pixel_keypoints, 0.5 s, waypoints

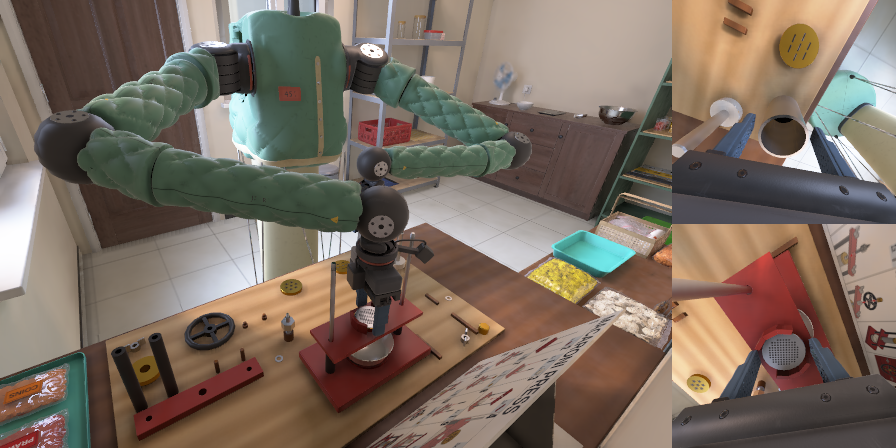R 63 166 627, -3 87 48, 33 47 -82, 66. L 90 27 968, -3 88 48, -71 -36 60, 75. Base. Camera 571, 3 -87 -49

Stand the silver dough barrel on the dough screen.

R538553500 L534456499522507490539519508 B500500500
